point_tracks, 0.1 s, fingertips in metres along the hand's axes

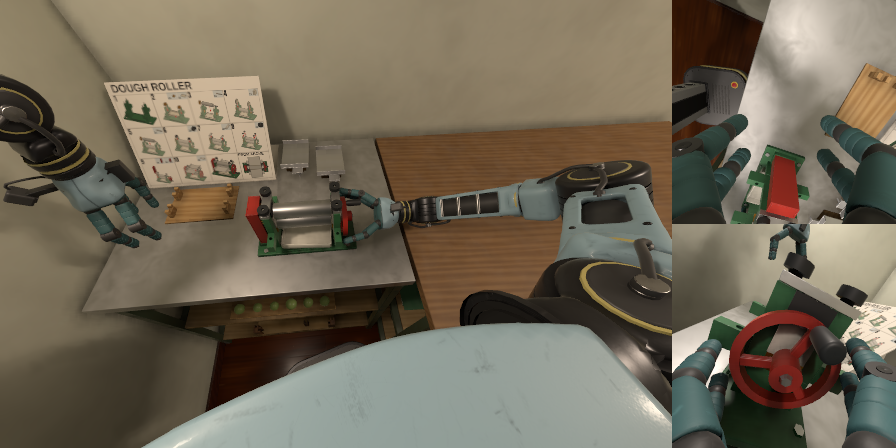R 27 -20 592, -100 8 -5, -8 -99 12, 112, tips 18 -65 131, 19 65 132, -19 65 131, -19 -65 131. L -365 -6 423, 0 55 83, -45 -74 50, 65, tips 18 41 131, 19 -41 131, -19 -41 131, -19 41 131. Base. Head -20 56. Camera 561, 0 -56 -83
0: (389.9, 212.0, 0.597)
1: (347.5, 240.4, 0.584)
2: (343.0, 191.3, 0.600)
3 thumb: (0.018, -0.065, 0.131)
4 index: (0.019, 0.065, 0.132)
5 middle: (-0.019, 0.065, 0.131)
6 ring: (-0.019, -0.065, 0.131)
10: (81.4, 172.7, 0.323)
11: (141.0, 203.9, 0.444)
12: (142.0, 237.3, 0.401)
13 thumb: (0.018, 0.041, 0.131)
14 index: (0.019, -0.041, 0.131)
15 middle: (-0.019, -0.041, 0.131)
16 ring: (-0.019, 0.041, 0.131)
base: (0.000, 0.000, 0.000)
head: (-0.350, 0.979)

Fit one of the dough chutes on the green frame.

0: (393.5, 211.8, 0.598)
1: (351.2, 240.2, 0.585)
2: (346.7, 191.2, 0.601)
4 index: (0.019, 0.065, 0.131)
10: (81.4, 172.6, 0.323)
11: (141.0, 203.8, 0.444)
12: (142.1, 237.3, 0.401)
base: (0.000, 0.000, -0.001)
head: (-0.348, 0.979)
